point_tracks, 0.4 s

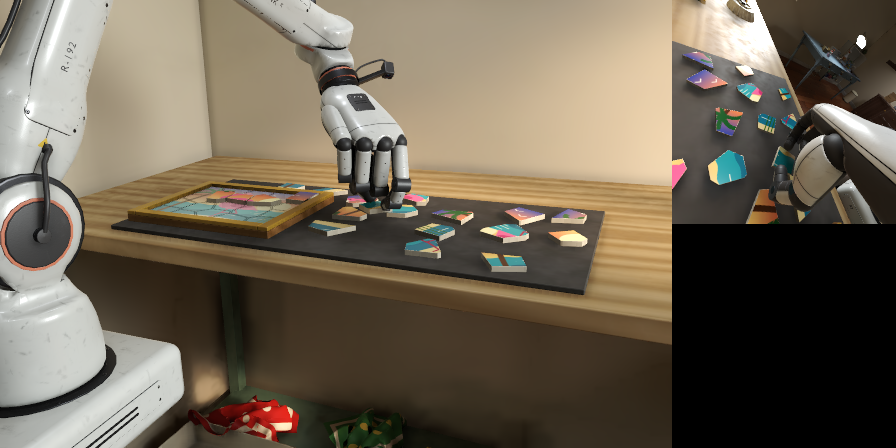R 65 -25 991, 3 96 29, 44 25 -86, 18, tips 24 39 155, 24 93 156, 9 64 90, -14 60 80, -31 59 73. Camera 309, -3 -96 -29
0: (375.3, 131.1, 0.956)
1: (370.2, 204.5, 1.008)
2: (382.1, 210.0, 0.975)
3: (0.024, 0.039, 0.155)
4: (0.024, 0.093, 0.156)
5: (0.009, 0.064, 0.090)
6: (-0.014, 0.060, 0.080)
7: (-0.031, 0.059, 0.073)

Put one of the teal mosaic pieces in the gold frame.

0: (347.5, 130.3, 0.970)
1: (343.3, 204.5, 1.011)
2: (355.4, 206.2, 0.999)
3: (0.025, 0.048, 0.152)
4: (0.026, 0.085, 0.153)
5: (0.010, 0.064, 0.089)
6: (-0.015, 0.062, 0.079)
7: (-0.030, 0.059, 0.073)
